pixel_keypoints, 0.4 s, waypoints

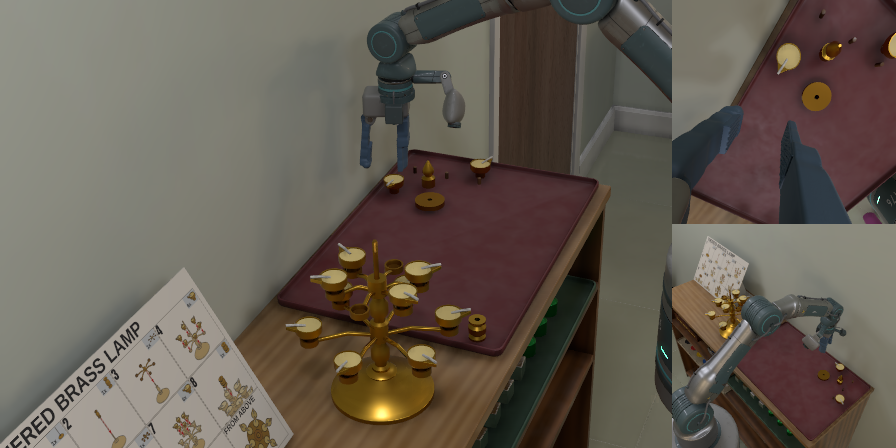R 117 -116 2105, 6 86 50, 99 3 -16, 51. Base. Camera 1961, -6 -86 -51

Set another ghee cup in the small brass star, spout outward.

R567325550551408547586406552 B500500500
